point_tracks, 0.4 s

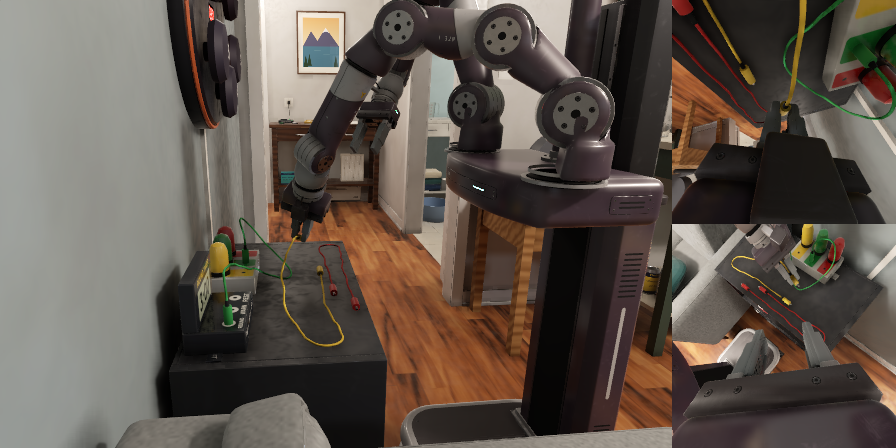R 72 -192 1162, -37 88 -30, -81 -15 56, 50. L -80 20 1063, -17 71 69, -93 -35 13, 13. Base. Camera 414, 0 -96 -28
0: (380.6, 106.8, 1.197)
1: (376.3, 146.7, 1.142)
2: (352.3, 144.9, 1.181)
10: (306.8, 192.3, 0.981)
11: (293.1, 229.3, 1.065)
12: (306.5, 234.6, 1.061)
base: (0.000, 0.000, 0.000)

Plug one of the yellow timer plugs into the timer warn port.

10: (311.2, 182.2, 0.917)
11: (288.6, 229.1, 0.976)
12: (297.0, 236.1, 0.963)
